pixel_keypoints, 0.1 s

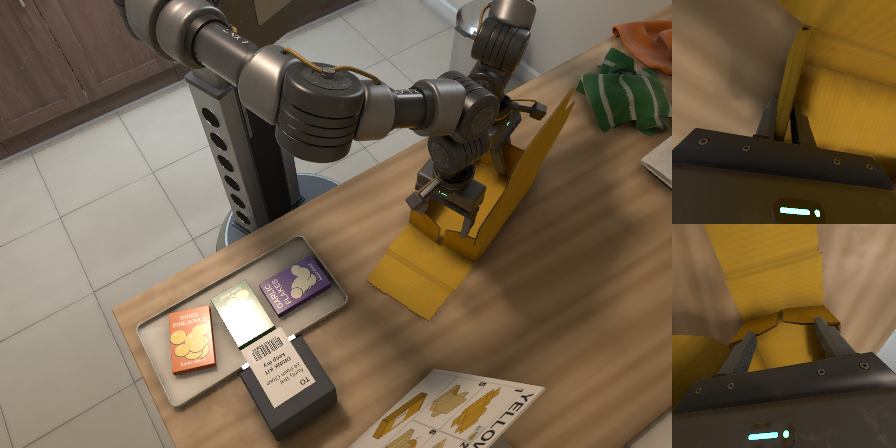R 201 -10 1051, 5 55 83, -79 -49 37, 81. L 355 -130 1193, 33 69 65, -60 68 -42, 19. Base. Camera 1825, -5 -55 -83

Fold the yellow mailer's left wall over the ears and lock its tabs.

R613438510630517508581476509 L658340505663416505671402502 B500500500
